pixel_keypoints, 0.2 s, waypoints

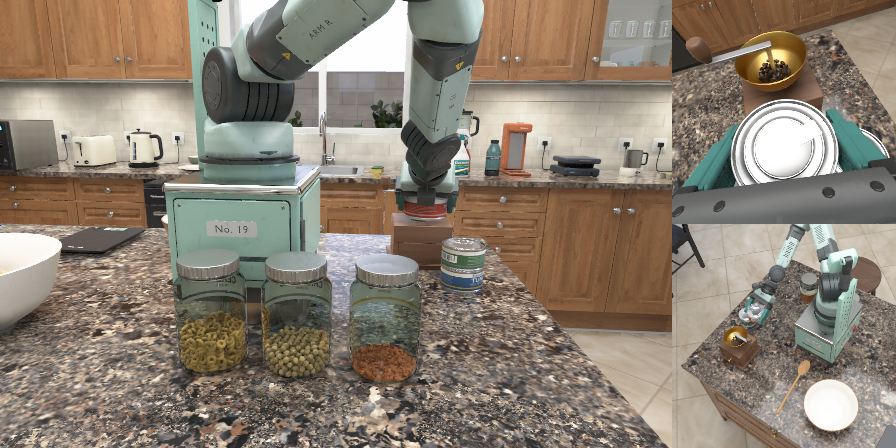R 183 -42 901, 15 41 90, 98 6 -19, 87. Camera 1250, 1 -97 -24

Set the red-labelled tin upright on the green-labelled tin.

R600427496576470497624474493
